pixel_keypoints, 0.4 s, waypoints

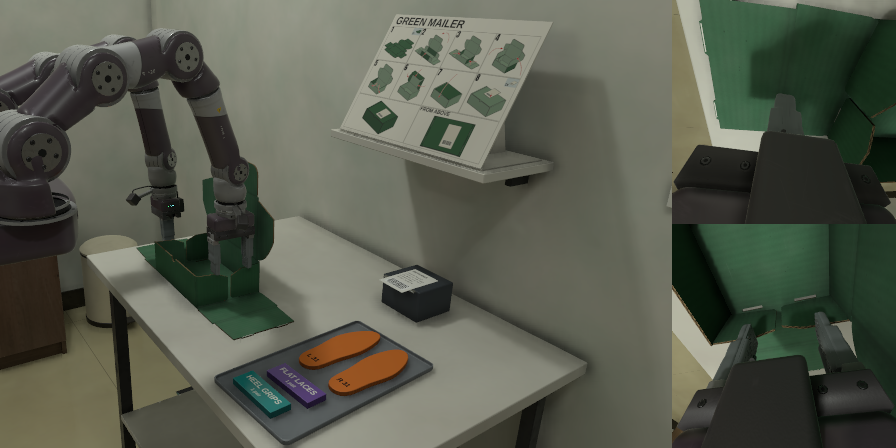R -238 93 1337, -5 94 33, 81 -16 57, 68. L -450 47 1582, 1 96 27, 57 21 -80, 0. Base. Camera 632, 5 -94 -33

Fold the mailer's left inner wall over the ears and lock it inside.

R396491503375571500413560503 L328461531337529519327518546 B500501500
